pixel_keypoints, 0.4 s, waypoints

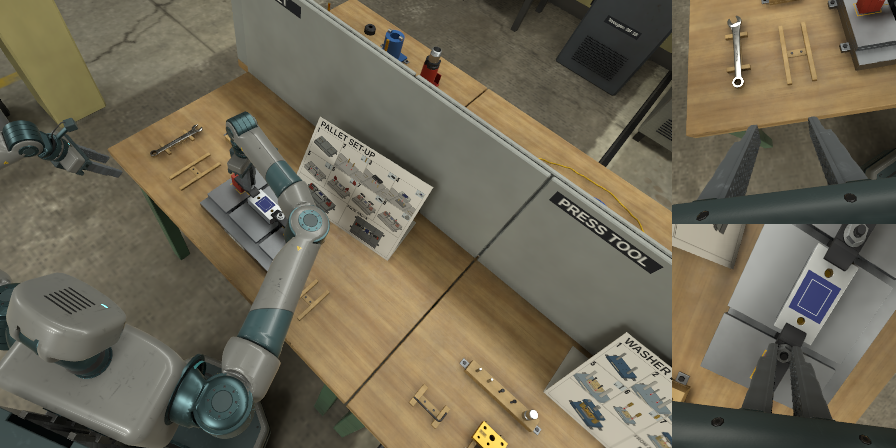R -279 -129 1343, -10 50 86, -40 77 -50, 16. L -677 -174 1248, 29 12 95, 70 65 -29, 60. Base. Camera 1239, 10 -50 -86

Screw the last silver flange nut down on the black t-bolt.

R410404500417431502409447498 L240396500 B500500500
